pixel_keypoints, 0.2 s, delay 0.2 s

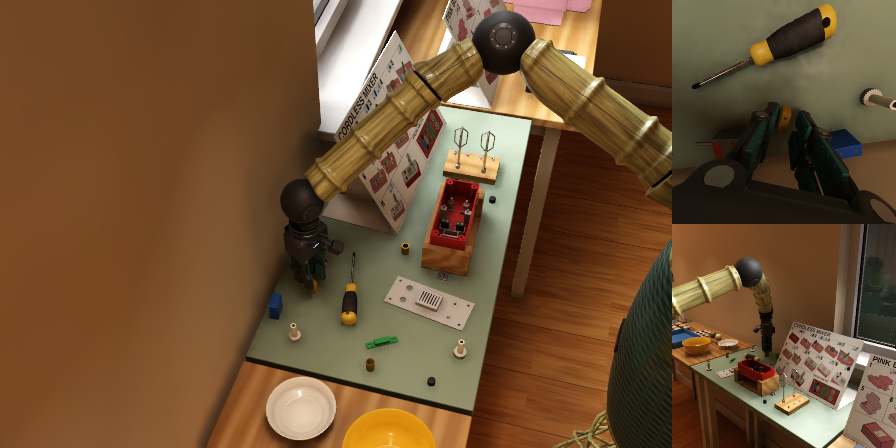R -57 108 1708, 4 66 75, -68 56 -47, 25. Base. Camera 1393, -4 -67 -74

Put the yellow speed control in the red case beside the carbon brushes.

R470525505480568505467587505 B500500500
